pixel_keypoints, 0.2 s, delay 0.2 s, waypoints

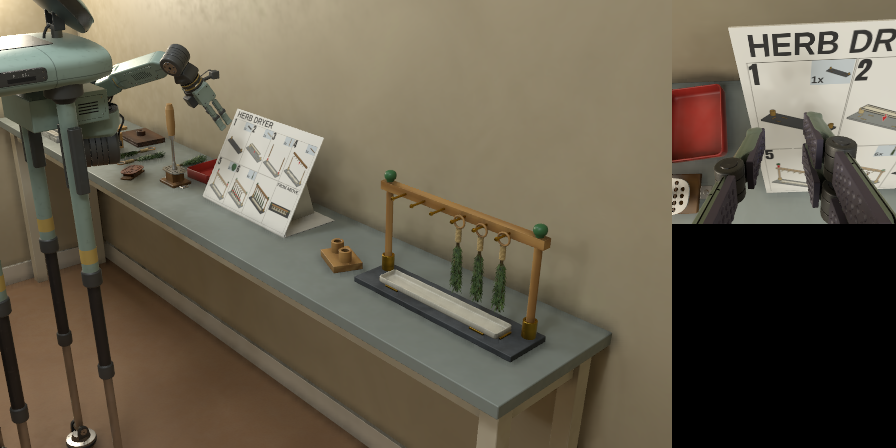R -356 -318 2347, 42 61 67, 63 33 -70, 30. Base. Camera 892, 1 -92 -40

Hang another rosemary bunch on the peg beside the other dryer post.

R363302500 B514565500
